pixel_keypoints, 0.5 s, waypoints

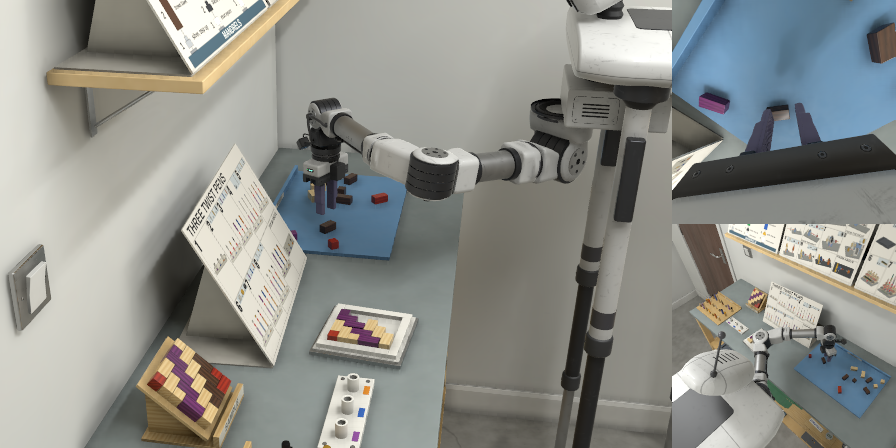R -23 -41 2097, 0 91 41, 61 -33 72, 31. Base. Camera 1780, 1 -90 -43

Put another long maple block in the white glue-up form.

R478371561468441565488437554
